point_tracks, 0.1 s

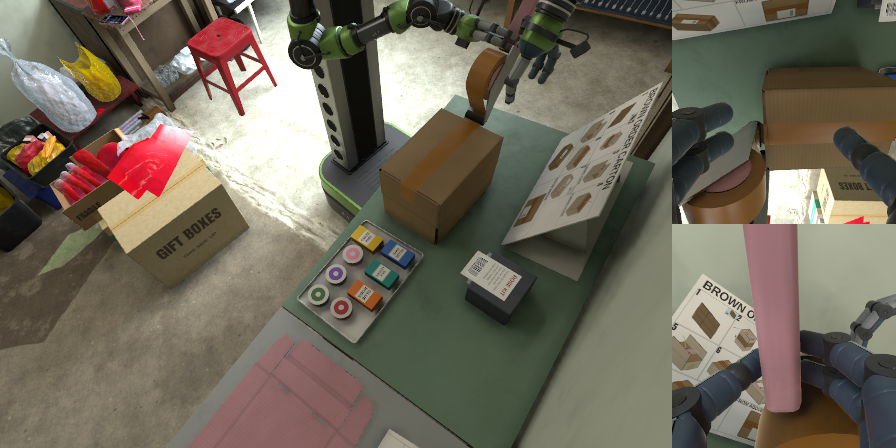R 415 -423 971, 71 54 -46, -60 11 -79, 15, tips 0 -17 145, 12 16 146, -12 15 145. L 386 -283 845, 11 53 84, -76 59 -27, 71, tips 0 45 145, 12 -44 146, -12 -43 147. Base. Camera 1007, -16 -53 -84
0: (467.7, 26.7, 1.027)
1: (513.4, 44.6, 0.985)
2: (509.4, 41.1, 0.957)
3: (0.000, -0.017, 0.145)
4: (0.012, 0.016, 0.146)
5: (-0.012, 0.015, 0.145)
10: (541.9, 30.5, 0.744)
11: (509.4, 95.9, 0.833)
12: (537.6, 73.6, 0.858)
13: (0.000, 0.045, 0.145)
14: (0.012, -0.044, 0.146)
15: (-0.012, -0.043, 0.147)
base: (0.000, 0.000, 0.000)

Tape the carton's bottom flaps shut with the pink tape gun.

0: (473.3, 25.9, 1.045)
1: (517.2, 43.2, 0.997)
2: (516.0, 39.5, 0.980)
3: (0.000, 0.013, 0.129)
4: (0.012, -0.008, 0.135)
5: (-0.012, -0.012, 0.131)
10: (541.8, 30.5, 0.744)
11: (509.2, 95.9, 0.833)
12: (537.6, 73.5, 0.858)
13: (0.000, 0.044, 0.145)
14: (0.012, -0.043, 0.146)
15: (-0.012, -0.043, 0.146)
